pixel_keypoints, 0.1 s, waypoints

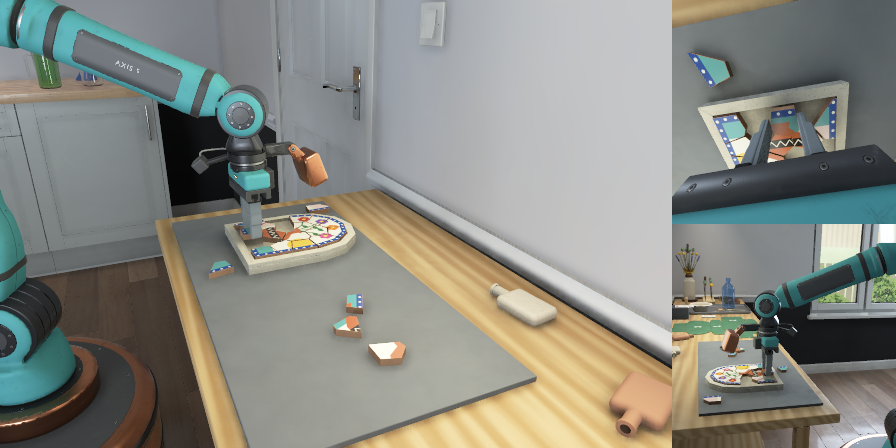R -162 7 978, 0 93 38, -45 -34 83, 36. Camera 1204, 0 -93 -38

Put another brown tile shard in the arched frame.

R413422503420518505413504500
